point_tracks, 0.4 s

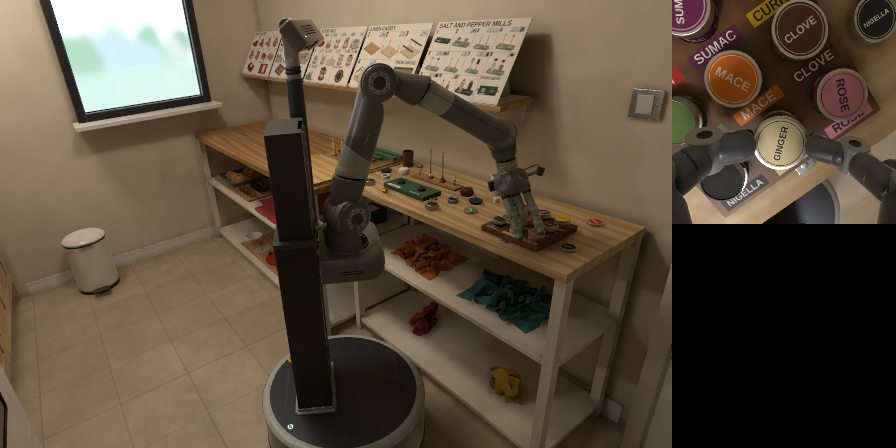R 571 -10 1385, 33 89 32, -8 36 -93, 37, tips 0 -34 159, 30 103 173, 0 27 161, -30 102 173. Base. Camera 675, -8 -90 -42
0: (510.4, 184.4, 1.347)
1: (515.3, 216.5, 1.412)
2: (520.9, 223.0, 1.359)
3: (0.000, -0.034, 0.159)
4: (0.030, 0.103, 0.173)
5: (0.000, 0.027, 0.161)
6: (-0.030, 0.102, 0.173)
base: (0.000, 0.000, 0.000)

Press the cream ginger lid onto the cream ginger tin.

0: (510.2, 187.8, 1.351)
1: (515.8, 220.4, 1.409)
2: (519.9, 225.3, 1.370)
3: (0.000, -0.015, 0.150)
4: (0.030, 0.105, 0.171)
5: (0.000, -0.002, 0.145)
6: (-0.030, 0.105, 0.171)
